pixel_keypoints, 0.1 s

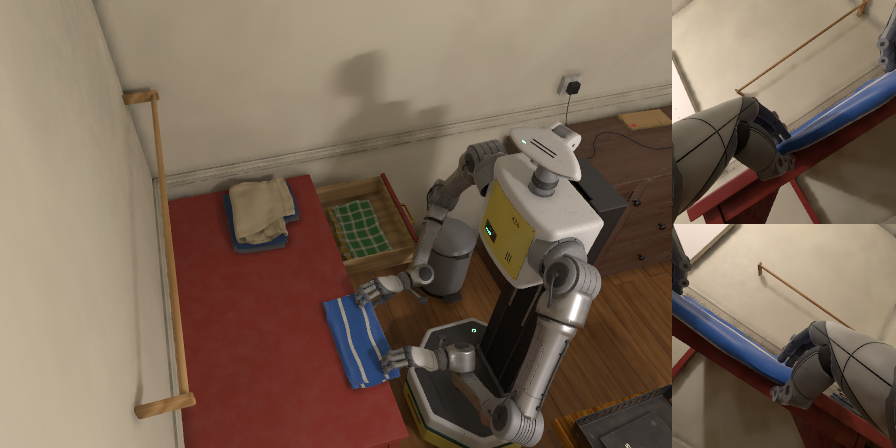R 97 278 1829, -75 63 19, -52 -38 -77, 39, tips 14 24 134, 25 79 135, 6 79 136, -11 79 132. L 163 444 1675, -82 47 34, 56 50 66, 23, tips 16 -36 132, 25 -75 135, 6 -75 135, -12 -74 132. Base. Camera 2328, 0 -68 -74

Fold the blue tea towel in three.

R554588500531622498524616502t500500500i500499500m501497499r500500500 L584688501555714503547706499t499505501i500505500m500502501r500504499 B500500500
